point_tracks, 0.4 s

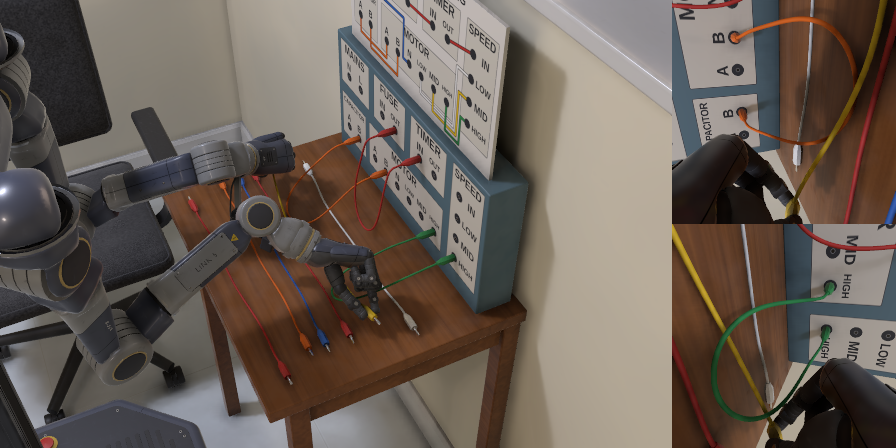R 52 138 1415, 41 91 -5, 86 -37 35, 1, tips 15 35 125, 16 58 127, 6 44 65, -10 41 57, -21 41 52. L -125 -118 1695, -13 -4 99, -98 16 -13, 1, tips 15 -35 124, 16 -58 126, 7 -44 65, -10 -41 58, -21 -41 52. Base. Camera 1120, -3 -73 -69
0: (337.3, 240.4, 1.420)
1: (361.4, 309.5, 1.411)
2: (372.2, 304.4, 1.418)
3: (0.015, 0.035, 0.125)
4: (0.016, 0.058, 0.127)
5: (0.006, 0.044, 0.065)
6: (-0.010, 0.041, 0.057)
7: (-0.021, 0.041, 0.052)
10: (275.5, 161.7, 1.576)
11: (266.2, 164.1, 1.694)
12: (276.9, 162.4, 1.696)
13: (0.015, -0.035, 0.124)
14: (0.016, -0.058, 0.126)
15: (0.007, -0.044, 0.065)
16: (-0.010, -0.041, 0.058)
17: (-0.021, -0.041, 0.052)
base: (0.000, 0.000, 0.000)

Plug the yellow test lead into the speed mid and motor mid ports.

0: (330.9, 234.6, 1.411)
1: (360.8, 301.8, 1.405)
2: (370.4, 296.1, 1.413)
3: (0.016, 0.045, 0.123)
4: (0.017, 0.047, 0.124)
6: (-0.011, 0.043, 0.058)
10: (271.2, 158.1, 1.562)
11: (266.6, 160.0, 1.681)
12: (276.9, 159.0, 1.682)
13: (0.016, -0.042, 0.122)
14: (0.017, -0.050, 0.123)
15: (0.006, -0.044, 0.064)
16: (-0.010, -0.042, 0.057)
17: (-0.021, -0.040, 0.053)
